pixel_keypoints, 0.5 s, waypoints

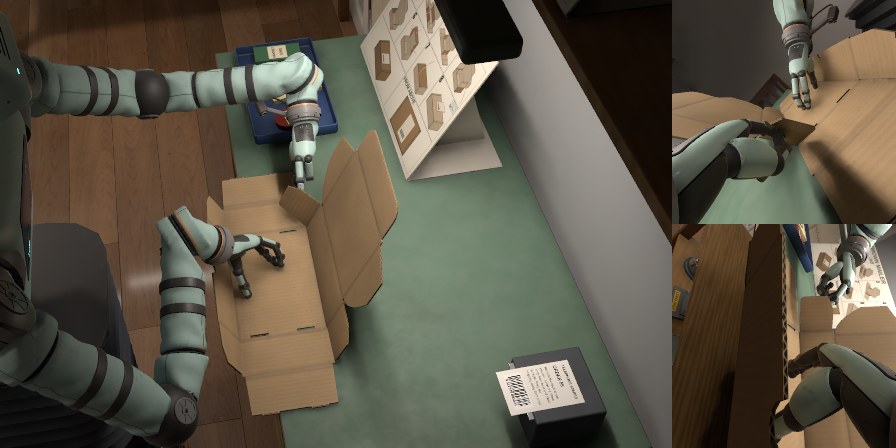R -133 93 1627, 35 78 52, 60 -61 52, 70, tips 10 1 106, 16 84 106, 4 84 106. L -59 -73 1746, 6 87 49, -13 -48 87, 0, tips 28 -65 80, 23 -91 102, 5 -34 54. Base. Camera 2095, -1 -66 -75

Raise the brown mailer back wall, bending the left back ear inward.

R397501502409605503440559501t503499500i501496501m500500500 L461377477464463477465471477t500500500i502498500m500500500 B500500500
